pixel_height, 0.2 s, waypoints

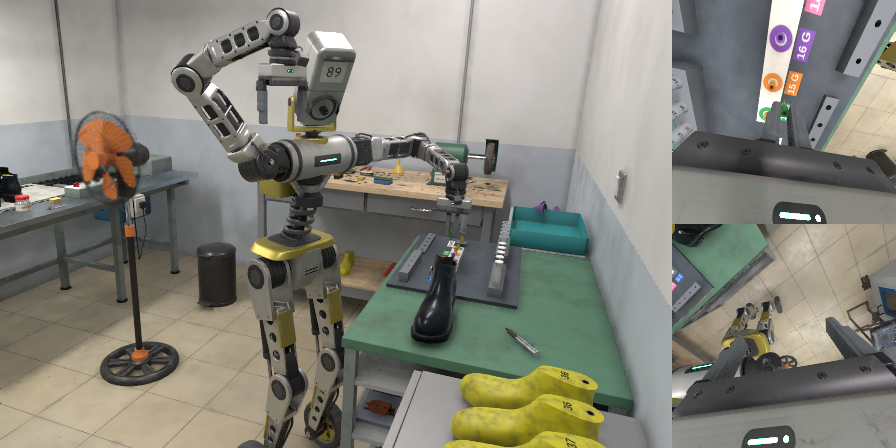R -122 108 1237, 0 100 0, -67 0 -74, 110. L 417 515 1695, 0 100 0, -94 0 35, 11. Base. Camera 624, 1 28 96, 100 -4 0

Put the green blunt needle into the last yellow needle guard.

L457230106500500500497 B500500500
